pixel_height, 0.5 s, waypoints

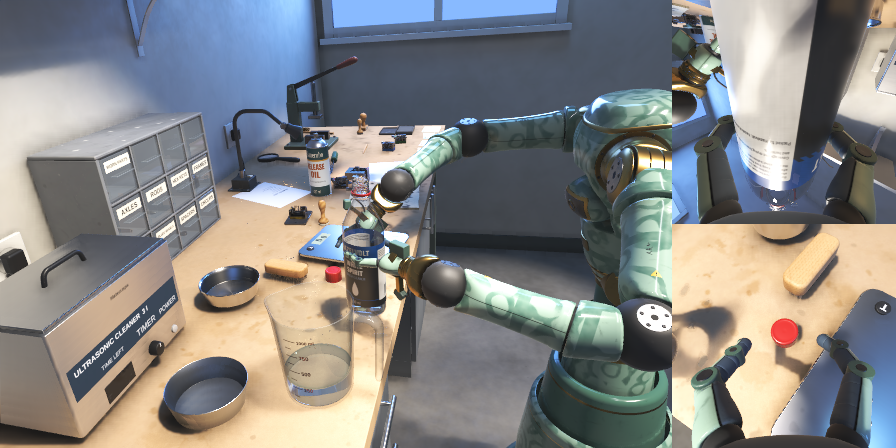R -20 456 893, -68 71 -18, -25 0 97, 52, tips 0 -32 96, 0 31 97. L 19 375 738, -64 0 77, -77 0 -64, 55, tips 0 33 96, 0 -33 97. Camera 519, -3 41 91, 100 7 0

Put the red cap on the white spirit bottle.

R342249062500500500501t500500501i500500500 L367241158500500500485t500467491i500548479
